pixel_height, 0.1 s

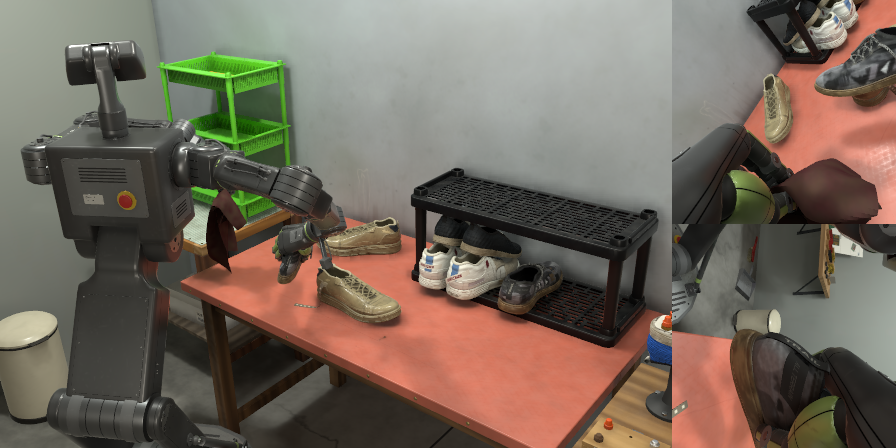R -155 841 1709, -3 73 69, -100 0 -4, 34, tips 25 26 124, 20 77 125, 5 73 127, -13 65 121, -28 68 109. L -358 733 1922, -1 100 0, -95 0 -30, 0, tips 11 -38 125, 22 -51 126, 4 -54 128, -13 -48 122, -28 -49 109. Base. Camera 1024, -2 40 92, 100 5 0

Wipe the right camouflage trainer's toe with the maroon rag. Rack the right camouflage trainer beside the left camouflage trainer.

R293255184500500500485t498547475i501473493m500480493r501495499l500501500 L225193291500500500500t511450467i495530483m501520489r500500500l500499500 B500500500
